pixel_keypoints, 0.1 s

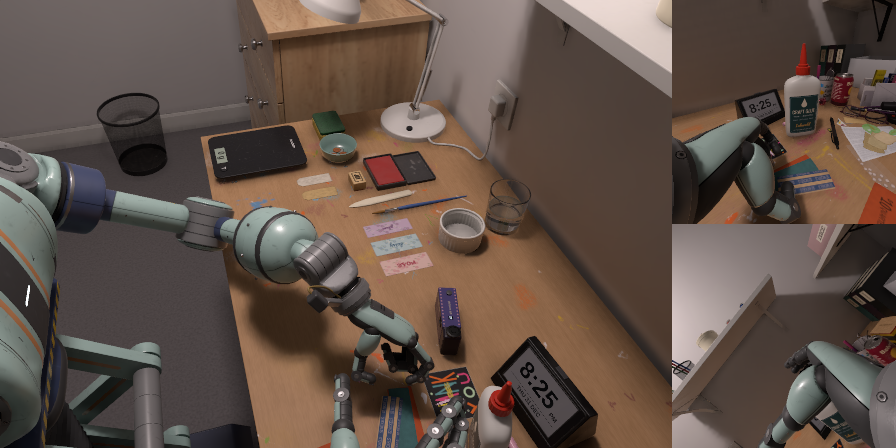R 62 175 554, 30 -66 69, 95 14 -29, 96, tips 15 -12 123, 21 106 124, 4 106 125, -13 107 122. L 82 245 831, 1 98 22, -100 -1 7, 27, tips 17 -18 106, 16 -76 107, 6 -44 74, -10 -40 66. Camera 807, 0 -73 -69

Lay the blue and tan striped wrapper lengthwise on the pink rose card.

R528898500505738500618777500 L559662489539761511570765509t500500500i500500500m500500501r500500499
